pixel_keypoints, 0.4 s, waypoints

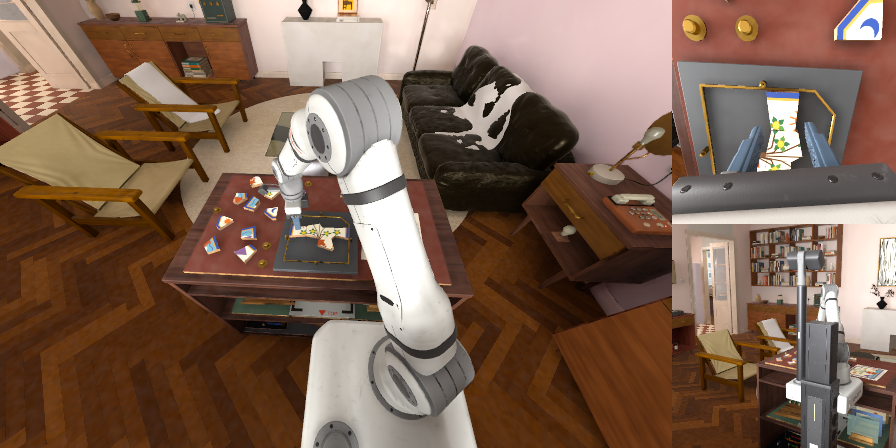R -134 -14 790, -1 62 78, -9 -78 62, 48. Base. Head 3 52. Camera 1530, 0 -62 -78

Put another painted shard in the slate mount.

R456453489461501490461479491 B500500500
